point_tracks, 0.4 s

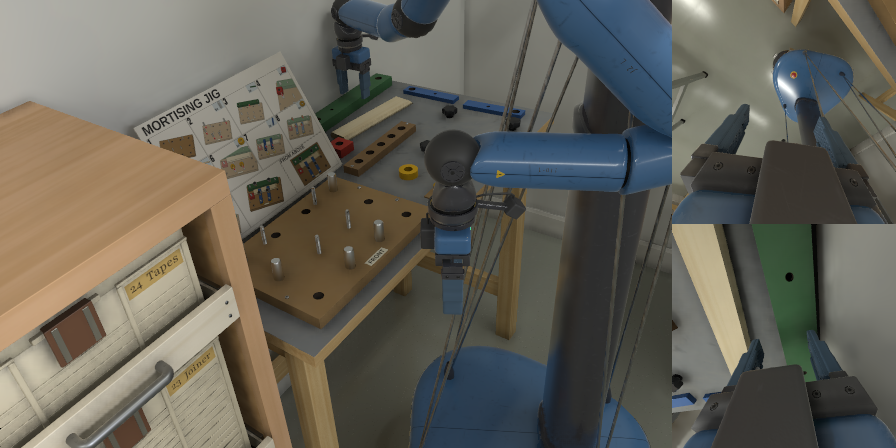R 51 -366 1772, 11 81 58, -78 -29 55, 64. L 180 91 994, 11 81 58, 15 -59 79, 94. Base. Camera 1596, -11 -81 -58
0: (349.4, 47.9, 1.702)
1: (365.9, 92.6, 1.749)
2: (341.7, 87.2, 1.795)
10: (451.6, 219.2, 0.924)
11: (451.9, 258.6, 1.039)
12: (451.7, 307.8, 0.948)
base: (0.000, 0.000, 0.000)

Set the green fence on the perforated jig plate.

0: (350.3, 48.5, 1.702)
1: (365.4, 93.5, 1.753)
2: (341.0, 87.1, 1.797)
10: (451.7, 219.2, 0.923)
11: (451.9, 258.7, 1.038)
12: (451.7, 307.9, 0.948)
